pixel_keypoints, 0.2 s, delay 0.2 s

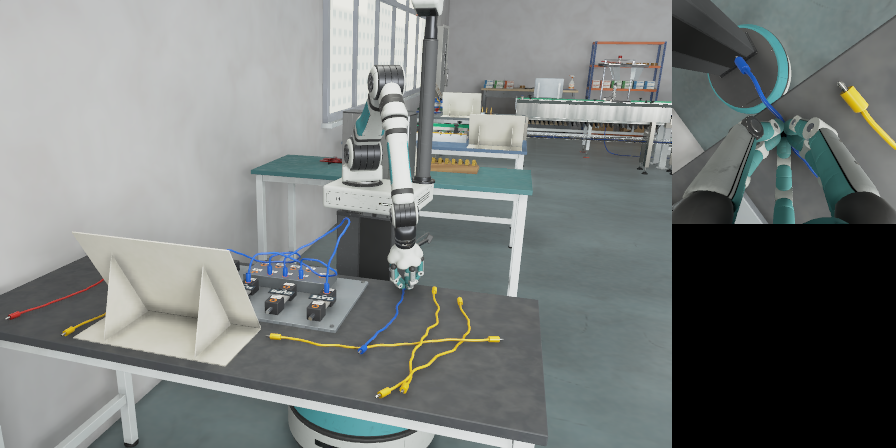R 213 179 1715, 9 82 57, -29 56 -77, 9, tips 0 -14 147, 11 -4 147, 7 10 146, -8 10 146, -12 -4 147. Base. Camera 1499, 1 -96 -29

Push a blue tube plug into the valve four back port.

R568536499570574504566591494t500489499i512497500m510512500r493510500l489497500 B500500500
